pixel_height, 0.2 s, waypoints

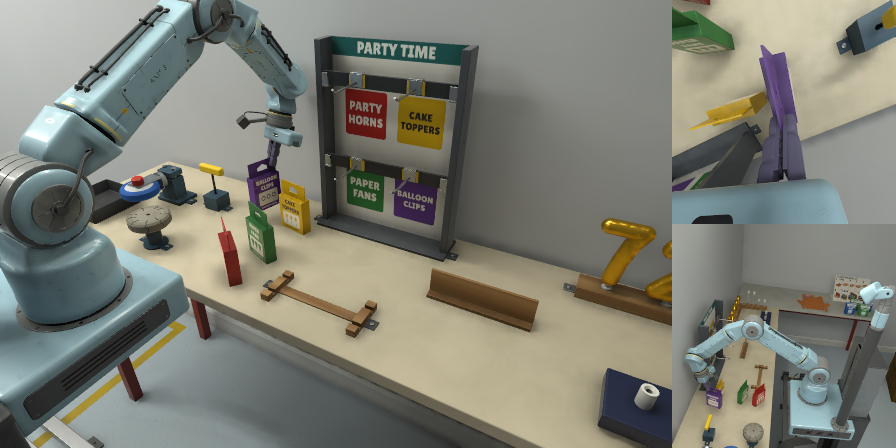R -174 441 1046, -24 94 -24, -69 1 72, 1. Camera 598, -1 52 86, 100 3 0

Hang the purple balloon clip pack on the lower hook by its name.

R265150191500503500499
